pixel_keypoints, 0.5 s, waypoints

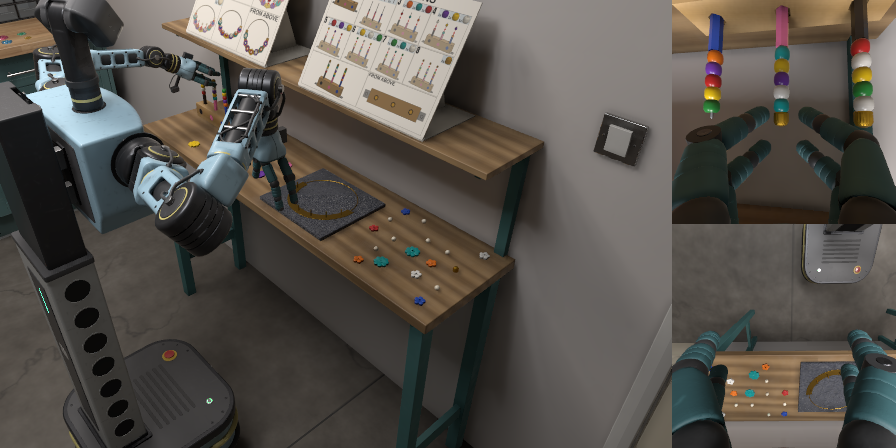R -143 -75 1191, -1 81 58, -67 -44 60, 112, tips 19 -66 131, 19 66 131, -19 66 131, -19 -66 131. L -425 -504 1961, 72 11 69, -56 -49 67, 25, tips 19 21 131, 19 -21 131, -19 -21 131, -19 21 131. Base. Camera 1706, 1 -81 -58

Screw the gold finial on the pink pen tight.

R427368501450464500412427500m500500500r500500500 L352267489372276497382280502t500501500i500500500m500501500 B500500500
